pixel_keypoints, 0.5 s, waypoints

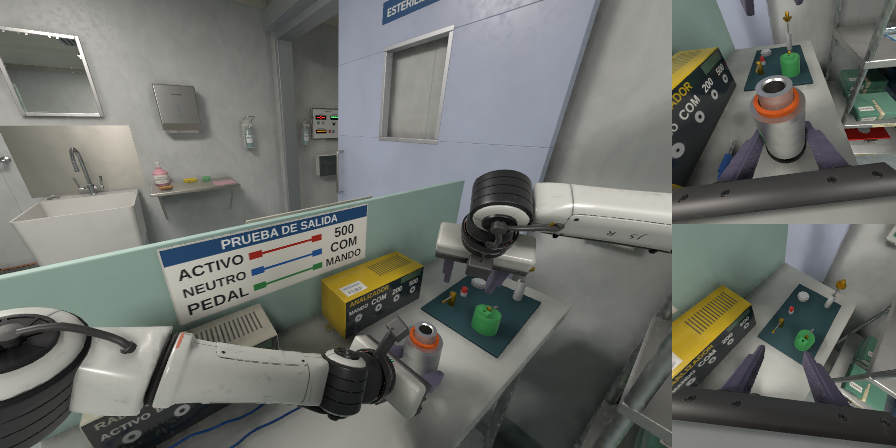R 271 115 504, 27 55 79, 89 17 -43, 66. L 170 286 501, 63 32 71, 65 28 -71, 67. Base. Camera 1368, 0 -93 -38

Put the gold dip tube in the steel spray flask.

R664512656645549605668559630 L554716498600727505566687494 B500500500
